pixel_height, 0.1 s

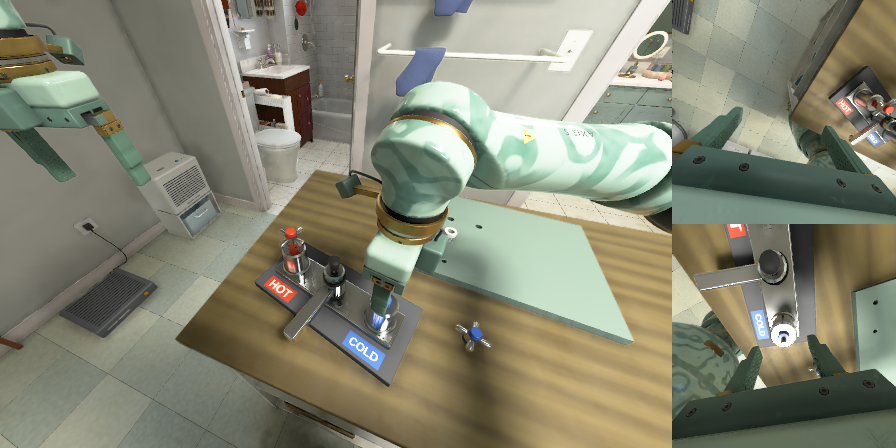R 78 289 178, 1 100 0, 51 0 86, 64. L -339 168 284, 0 100 0, 100 0 -8, 110. Base. Camera 441, 0 69 73, 100 0 0

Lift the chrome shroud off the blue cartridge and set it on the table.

R388285148 L099173273 B500500500
